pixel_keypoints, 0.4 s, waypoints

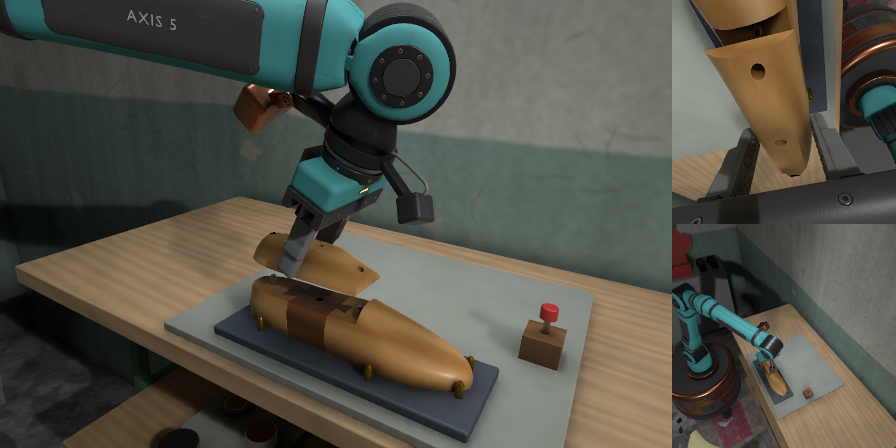R -32 34 503, -39 75 53, -55 28 -79, 48. Base. Camera 1156, 3 -94 -33

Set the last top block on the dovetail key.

R513419505483540494453568508 B500500500
